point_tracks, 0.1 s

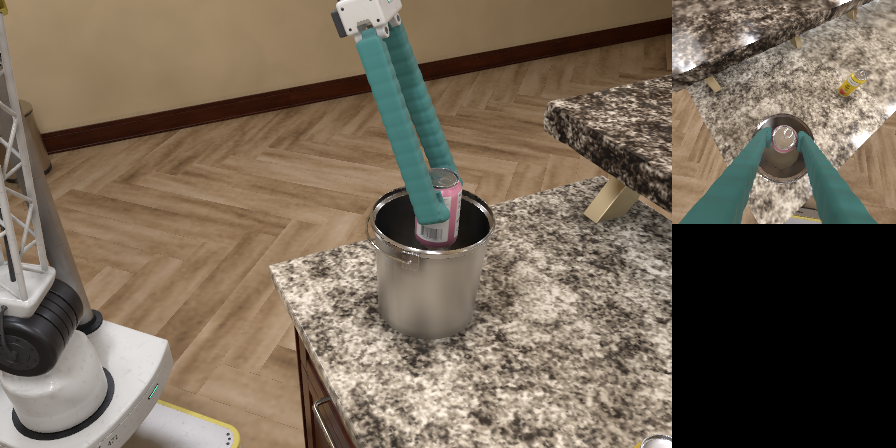R 152 -46 921, 38 83 42, -36 55 -76, 65. Camera 726, -3 -82 -58
0: (410.5, 119.6, 0.871)
1: (443.2, 178.0, 0.953)
2: (429.9, 206.8, 0.888)

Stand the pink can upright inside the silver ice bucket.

0: (408.4, 148.8, 0.897)
1: (439.6, 204.5, 0.976)
2: (428.4, 231.0, 0.919)
